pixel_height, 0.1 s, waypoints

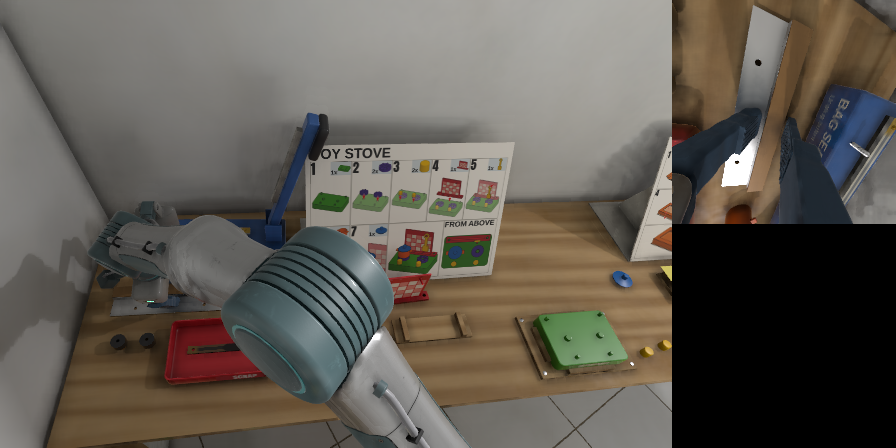R -264 729 410, -4 95 31, -10 -31 95, 29. Base. Camera 752, 7 78 63, 100 -9 0

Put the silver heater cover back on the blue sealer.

R170282023500500500488 B500501500
